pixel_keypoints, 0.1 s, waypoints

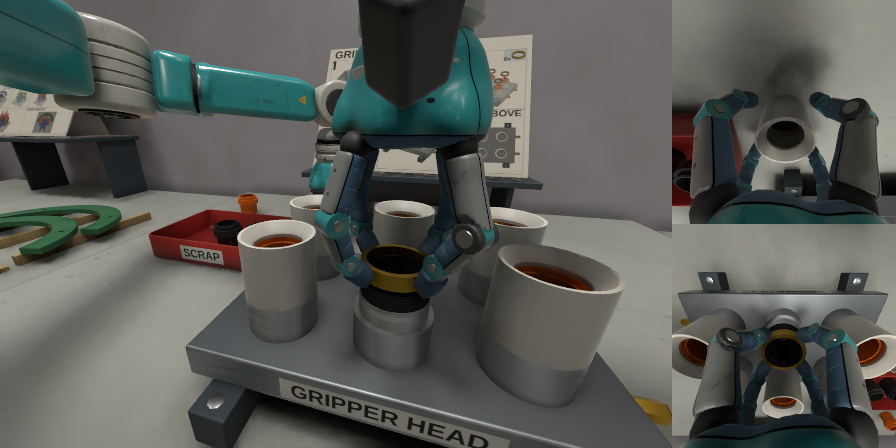R 41 23 180, 0 93 36, -49 -31 81, 43, tips 0 -27 123, 27 0 123, 0 29 123, -29 0 123. L -5 7 503, 1 94 35, 88 -17 45, 76, tips 0 44 123, 44 0 123, 0 -45 123, -44 0 123. Base. Head 34 21. Camera 217, 0 -94 -35

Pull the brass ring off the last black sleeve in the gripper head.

R581201468588546509539506451t500516493i478500490m500476490r524500489 L497398489519489493472502485t500500500i500500500m500500500r500500500 B501500500 E497501
